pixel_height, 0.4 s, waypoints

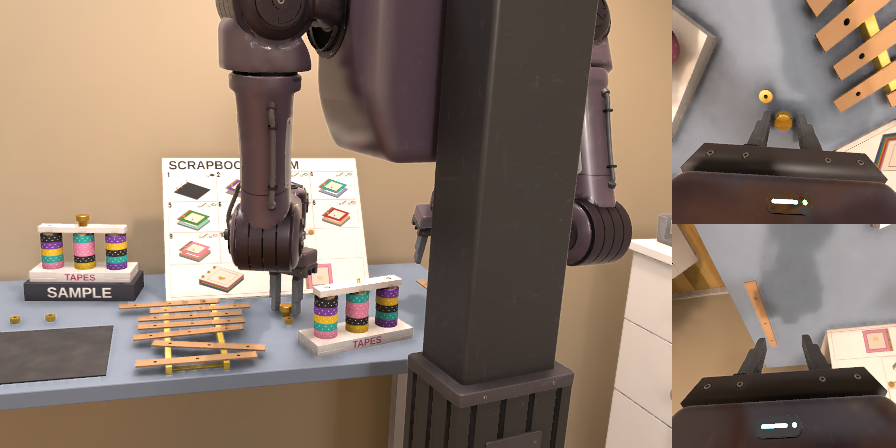R 214 368 1306, -10 91 41, -97 0 -24, 51. L -82 452 1207, 0 100 0, -88 0 47, 35. Base. Camera 472, 1 23 97, 100 -4 0

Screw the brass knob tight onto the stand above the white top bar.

R431255105 L285305021500500500486 B500500500
